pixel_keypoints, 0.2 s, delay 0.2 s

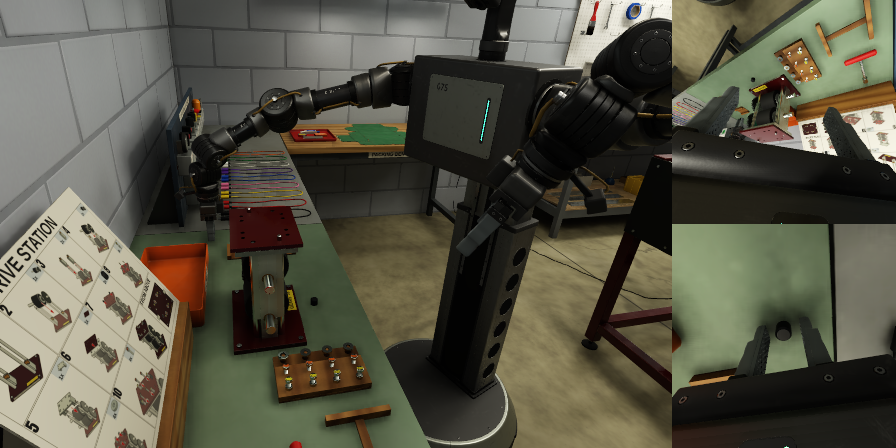R -400 32 1324, -4 90 43, -24 -43 87, 36. L 214 12 622, -43 67 60, -54 35 -77, 100. Camera 1394, 4 -90 -43

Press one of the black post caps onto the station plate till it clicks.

R372462500375516510376511490 L697423501
